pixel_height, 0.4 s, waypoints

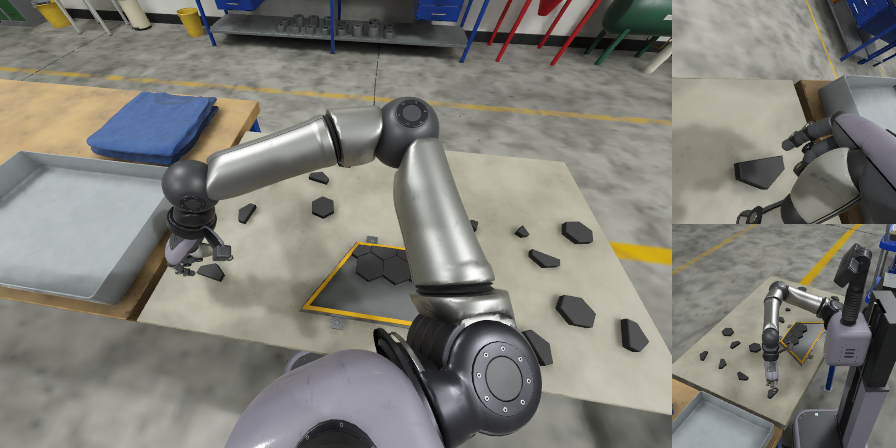R -252 419 167, 14 99 5, -92 15 -36, 45, tips 13 0 104, 12 78 106, 5 36 62, -8 34 56. Base. Head -21 58. Camera 471, 0 85 53, 100 0 0

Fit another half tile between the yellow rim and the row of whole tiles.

R239203057497505509501t500500500i500500500m500500500r500500500 B500500500 E500500
